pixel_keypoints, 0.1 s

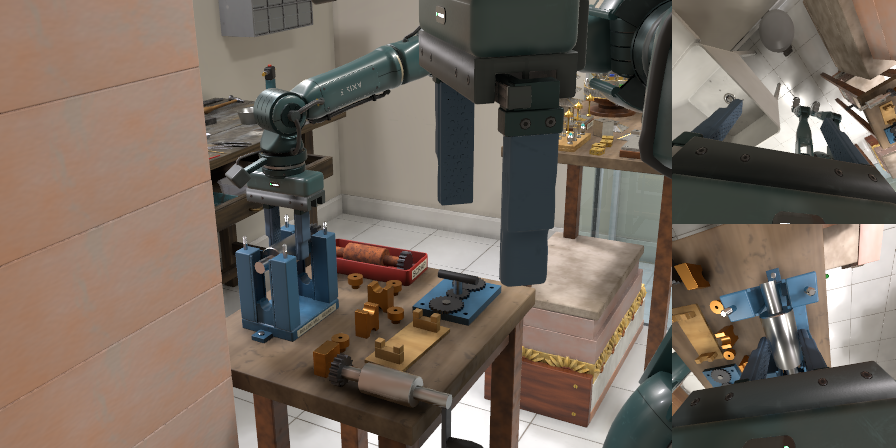R -71 36 1196, 4 94 33, -84 -15 52, 39. L 80 -4 425, 5 94 35, -12 -34 93, 110. Base. Camera 561, -4 -94 -35

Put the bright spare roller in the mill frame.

R448443507466560509441552505 L654144498616435499690556499
